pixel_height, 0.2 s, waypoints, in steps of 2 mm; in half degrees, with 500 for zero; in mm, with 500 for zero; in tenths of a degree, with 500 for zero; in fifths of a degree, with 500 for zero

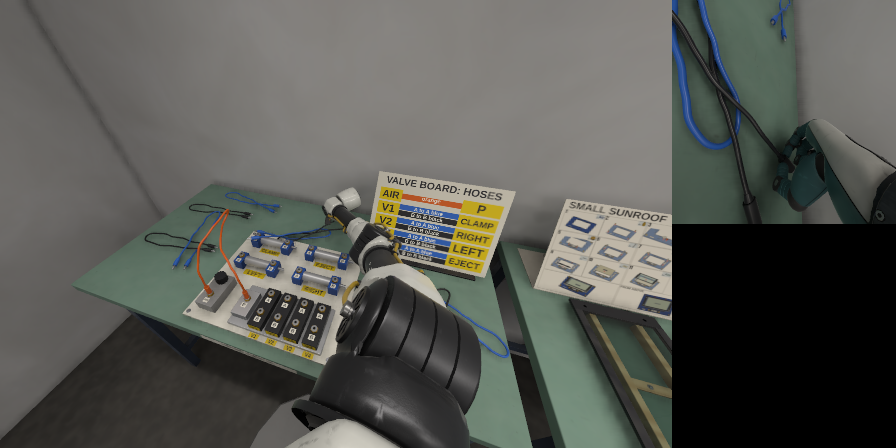R 26 652 789, 30 92 26, -67 0 74, 1, tips 18 35 106, 19 58 108, 7 44 68, -9 40 60, -21 40 55. Base. Head -64 40. Camera 660, 0 65 76, 100 -1 0

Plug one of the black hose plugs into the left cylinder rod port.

R340213016500501500499t501515492i503485491m500500497r500500498l500500498 B500500500
